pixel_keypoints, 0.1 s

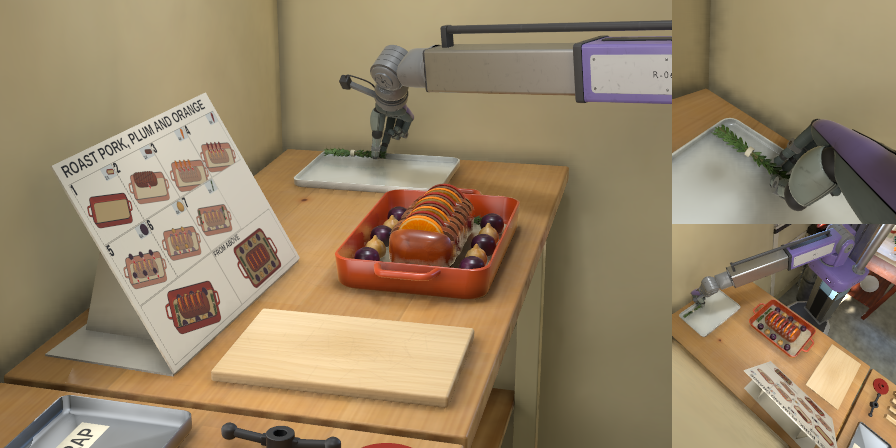R 84 -149 2264, -18 91 38, 26 -33 91, 11, tips 15 34 122, 23 61 123, 6 60 123, -8 28 67, -17 31 58. Base. Camera 648, -2 -94 -33

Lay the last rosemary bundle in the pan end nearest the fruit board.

R555299476542387479545383474t501512495i499495499m500492497r500500497l501500499 B500500500
